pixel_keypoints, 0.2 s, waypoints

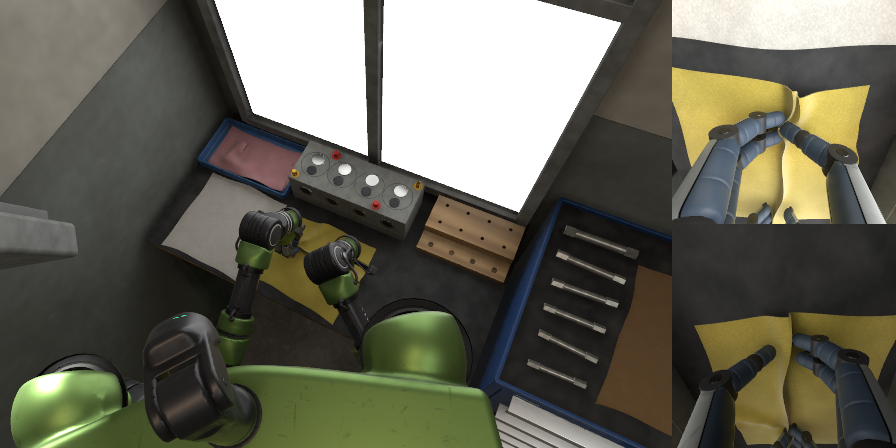R 29 122 1308, 7 43 90, -46 81 -35, 20, tips 0 -17 146, 12 18 147, -12 20 146. L -111 56 1355, 7 43 90, 52 -78 34, 0, tips 0 4 142, 12 -8 144, -12 -8 144. Base. Camera 1247, -7 -44 -90

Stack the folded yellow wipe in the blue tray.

R508543500513562499508578501t500506500i500495500m500496500 L450501500t500488494i500510496m500510496 B500500500
